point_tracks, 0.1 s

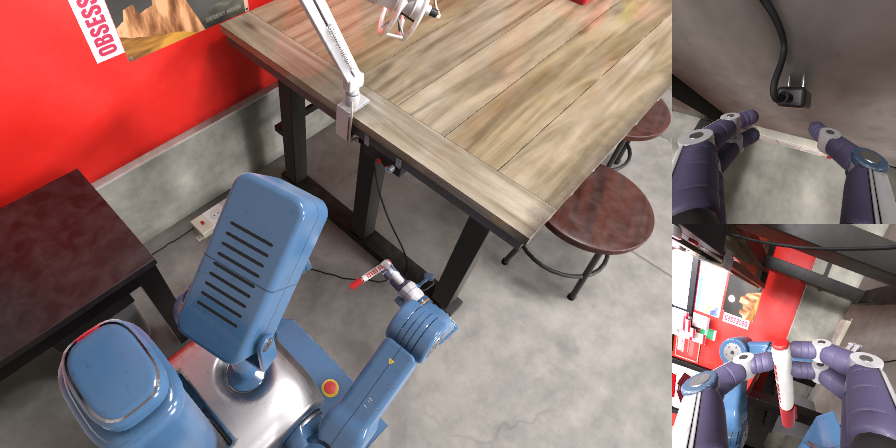R 132 110 1250, -63 -70 35, 20 29 94, 11, tips 0 -16 129, 12 12 129, -12 12 129. L -201 100 1665, -32 -13 94, -77 61 -18, 55, tips 0 36 146, 12 -36 146, -12 -35 146. Camera 1491, 3 -58 -81
0: (410.2, 293.5, 1.209)
1: (380.7, 260.5, 1.236)
2: (381.8, 262.8, 1.265)
3: (0.000, -0.016, 0.129)
4: (0.012, 0.012, 0.129)
5: (-0.012, 0.012, 0.129)
10: (289.1, 255.7, 1.553)
11: (274.0, 255.4, 1.659)
12: (289.7, 243.3, 1.672)
13: (0.000, 0.036, 0.146)
14: (0.012, -0.036, 0.146)
15: (-0.012, -0.035, 0.146)

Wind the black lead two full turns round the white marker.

0: (410.1, 293.5, 1.209)
1: (380.9, 260.9, 1.241)
2: (381.6, 262.4, 1.260)
3: (0.000, 0.003, 0.116)
4: (0.012, -0.004, 0.119)
5: (-0.012, -0.004, 0.120)
10: (288.9, 253.9, 1.542)
11: (273.7, 253.7, 1.648)
12: (289.5, 241.4, 1.662)
13: (0.000, 0.037, 0.145)
14: (0.012, -0.035, 0.146)
